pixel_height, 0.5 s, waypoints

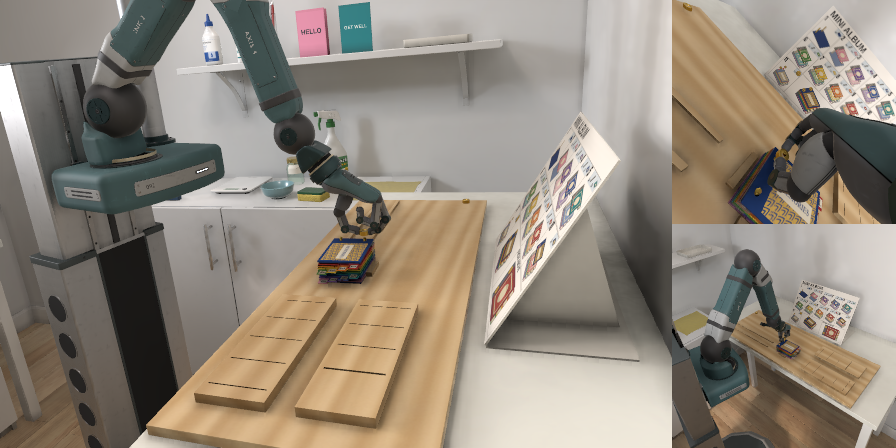R 24 346 958, 0 100 0, 98 0 -22, 5, tips 18 32 106, 18 60 108, 6 45 63. Base. Camera 414, -3 31 95, 100 9 0

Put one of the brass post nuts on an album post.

R364239063500500500495t500503498i501494497m500500500
